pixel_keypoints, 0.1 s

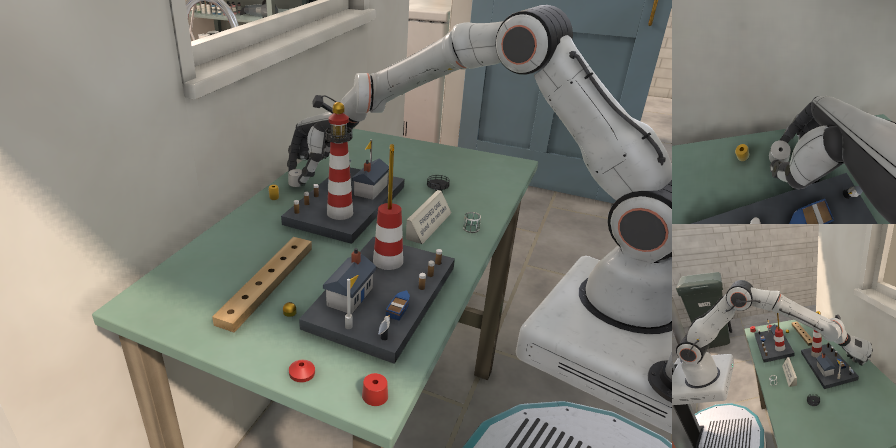R -97 -129 1438, -36 89 29, -49 -44 76, 19, tips 21 38 176, 22 95 178, 9 62 92, -14 58 83, -30 58 75. Base. Camera 666, -2 -86 -51

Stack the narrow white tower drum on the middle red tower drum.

R481335481467405485462399478t501512497i502487497m500501497r500501498l500501498 B500500500
